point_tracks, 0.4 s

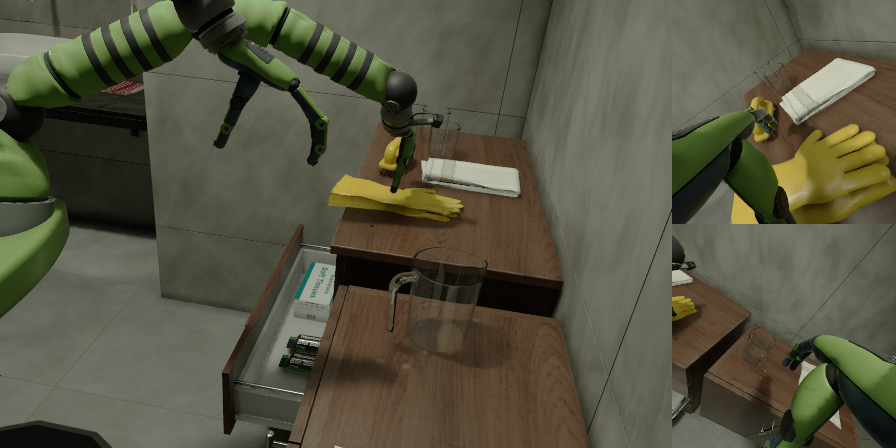R -100 -109 853, -7 88 47, 98 15 -13, 118, tips 15 -28 141, 23 110 144, 6 110 144. L 144 -102 1344, -7 88 47, -25 44 -86, 118, tips 15 50 125, 23 -134 127, 6 -135 127. Camera 1169, 7 -88 -47
0: (266.8, 61.9, 0.797)
1: (219.1, 140.1, 0.862)
2: (312.5, 152.9, 0.845)
3: (0.015, -0.028, 0.141)
4: (0.023, 0.110, 0.144)
5: (0.006, 0.110, 0.144)
10: (405.5, 126.8, 1.287)
11: (393.9, 189.9, 1.285)
12: (403.5, 166.6, 1.403)
13: (0.015, 0.050, 0.125)
14: (0.023, -0.134, 0.127)
15: (0.006, -0.135, 0.127)

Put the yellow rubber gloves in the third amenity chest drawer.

0: (266.8, 62.0, 0.797)
1: (219.1, 140.1, 0.862)
2: (312.4, 152.9, 0.844)
10: (403.6, 137.6, 1.299)
11: (392.0, 200.1, 1.297)
12: (401.7, 176.1, 1.415)
13: (0.015, 0.051, 0.124)
14: (0.023, -0.134, 0.128)
